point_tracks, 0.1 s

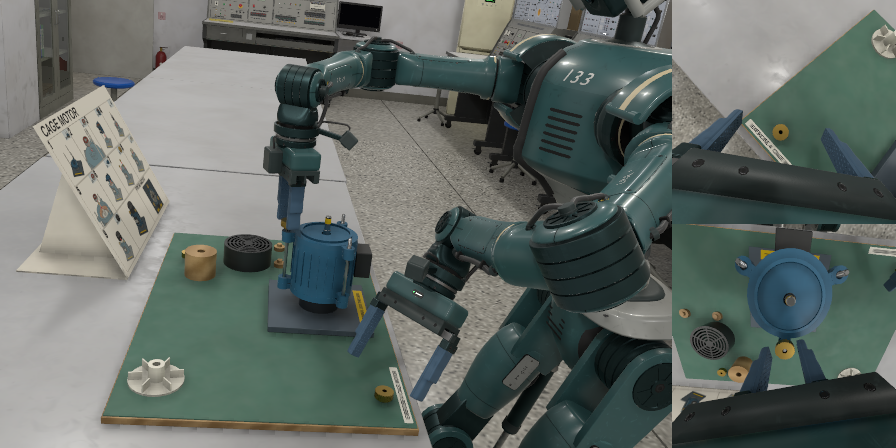R -76 -12 1052, -11 93 35, 39 36 -85, 36. L 69 194 878, -50 86 -6, -65 -33 68, 110. Base. Camera 540, 11 -93 -35
0: (294.2, 143.3, 1.010)
1: (282.0, 209.9, 1.075)
2: (293.3, 222.1, 1.028)
10: (430.2, 289.6, 0.884)
11: (353.7, 344.8, 0.922)
12: (421.9, 391.9, 0.833)
base: (0.000, 0.000, 0.000)

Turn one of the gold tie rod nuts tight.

0: (294.6, 143.4, 1.010)
1: (278.4, 210.4, 1.071)
2: (297.7, 221.9, 1.031)
10: (430.4, 289.4, 0.884)
11: (353.7, 344.5, 0.922)
12: (421.9, 391.6, 0.833)
